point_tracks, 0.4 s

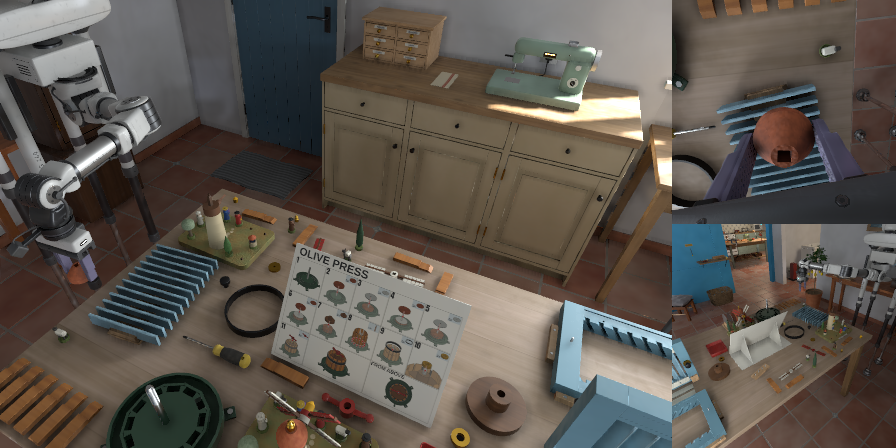R -587 108 997, -3 77 64, -94 -23 24, 55. Base. Camera 972, 2 -77 -64
0: (59.1, 230.4, 0.921)
1: (92.1, 274.4, 0.988)
2: (66.0, 266.1, 1.006)
base: (0.000, 0.000, 0.000)

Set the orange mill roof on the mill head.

0: (108.9, 198.0, 0.993)
1: (136.0, 240.2, 1.062)
2: (111.7, 234.3, 1.076)
